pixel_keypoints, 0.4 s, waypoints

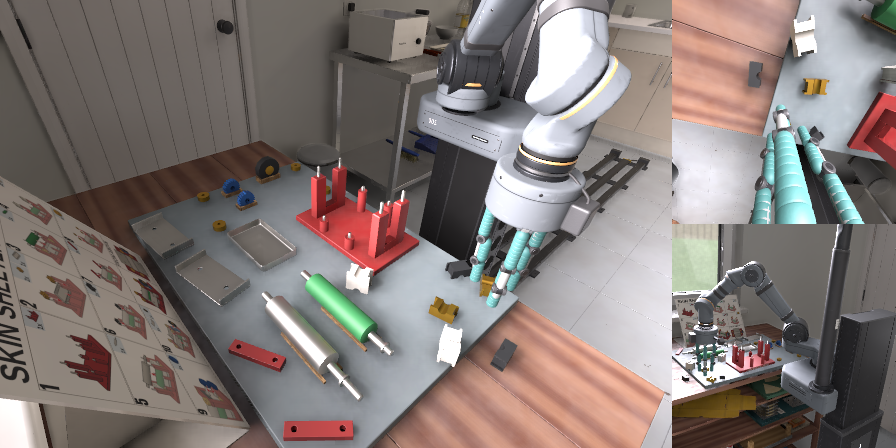R 243 92 564, -3 80 60, -98 9 -17, 45. Base. Camera 467, 3 -80 -60

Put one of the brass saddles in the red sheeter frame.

R682493505676583505638590505 B500500500
